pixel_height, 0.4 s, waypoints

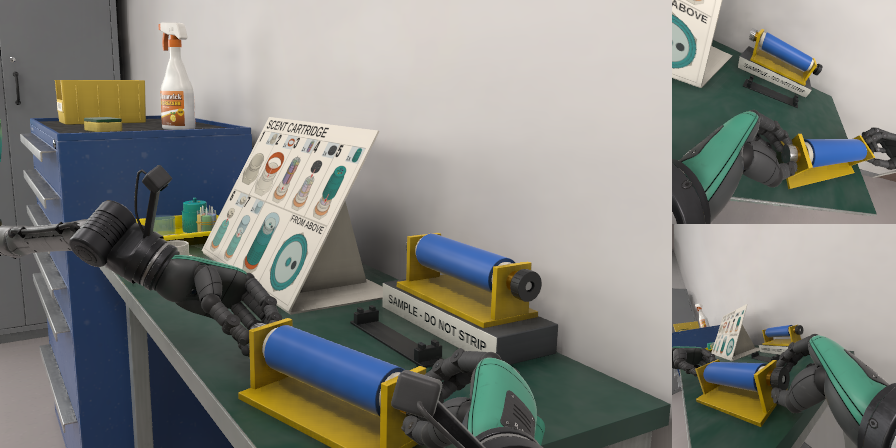R 83 282 577, -44 43 78, 61 -50 62, 30, tips 13 22 124, 24 66 125, 7 68 125, -10 40 61, -21 39 55. L -89 283 754, 56 50 -66, -69 -17 -71, 24, tips 15 -25 124, 23 -64 126, 4 -64 125, -12 -58 122, -27 -60 109. Base. Camera 342, 0 20 98, 100 0 0

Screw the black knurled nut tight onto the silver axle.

R427401059487499512485t505528491i498489497m499486495r500501496l500502497 L257331059500501501486t501471490i497521492m500508497r500500500l500500500 B500499500
